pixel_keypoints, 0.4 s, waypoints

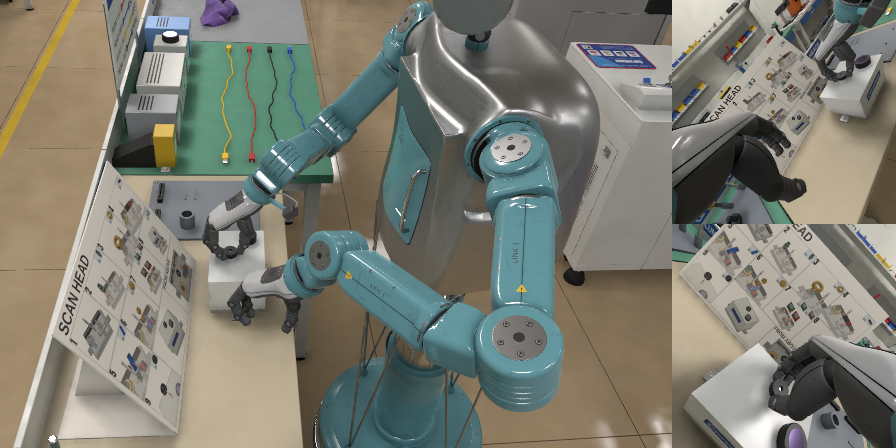R -212 54 1266, -9 77 64, -97 8 -23, 19, tips 12 27 124, 24 60 125, 6 62 125. L -111 155 1022, -9 76 64, 95 25 -17, 49, tips 15 -15 124, 24 -78 125, 6 -79 125. Base. Camera 1775, 9 -76 -64

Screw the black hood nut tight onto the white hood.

R391468501398540496388536505t508538483i497482492m499480490 L432561500450650501412633500t500500500i500500500m500500500 B500500500
